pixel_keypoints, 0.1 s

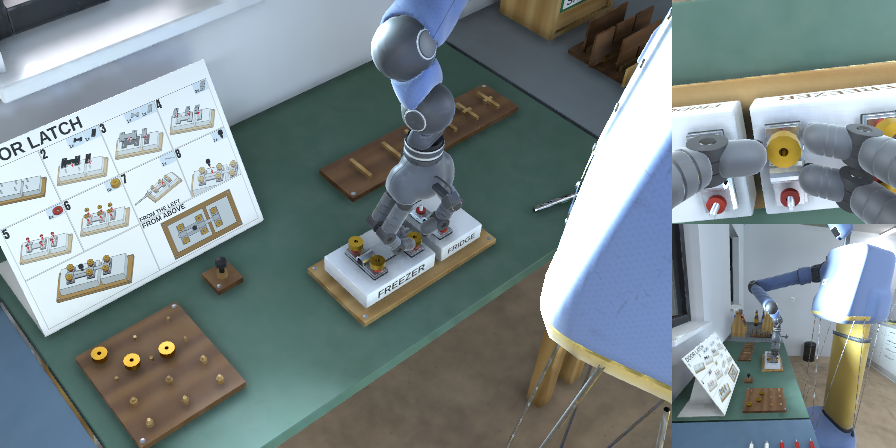R 129 22 1443, -1 71 70, -88 33 -35, 22, tips 0 -23 158, 15 21 160, -15 21 160. Base. Camera 1111, 1 -71 -71

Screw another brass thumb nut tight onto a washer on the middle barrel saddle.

R583437500584509502571528498t500500500i500501500m500500500 B500500500
